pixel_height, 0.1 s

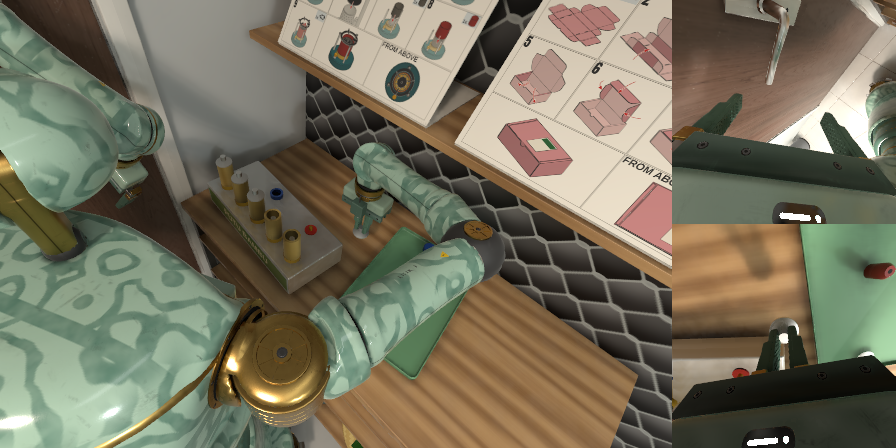R 116 667 559, 1 100 -1, 78 -1 -62, 12. L -420 490 502, -63 74 24, 60 65 -47, 110. Base. Camera 772, 6 76 64, 100 -8 0

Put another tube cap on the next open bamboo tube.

R341223125499500501488 L100176283 B500500500
